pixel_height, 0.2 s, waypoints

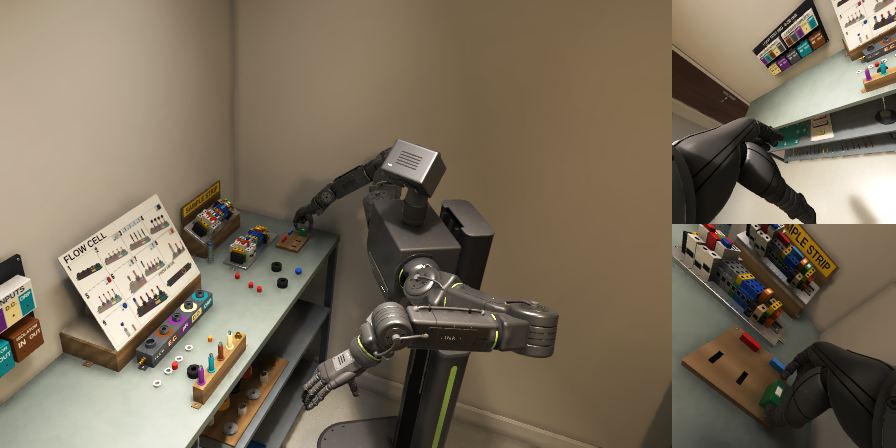R -38 1144 1952, -1 100 0, -94 0 35, 23, tips 13 15 104, 13 64 105, 5 36 62, -9 34 55, -18 32 50. L 61 842 798, 0 100 0, 98 0 21, 81, tips 13 10 103, 18 -89 104, 3 -90 105, -11 -90 102, -24 -88 86. Base. Camera 1193, 4 49 87, 100 -8 0

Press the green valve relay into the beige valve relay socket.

R302229043500500500495t500503500i500496500m500500500r500500500l500500500 L330394351 B500500500
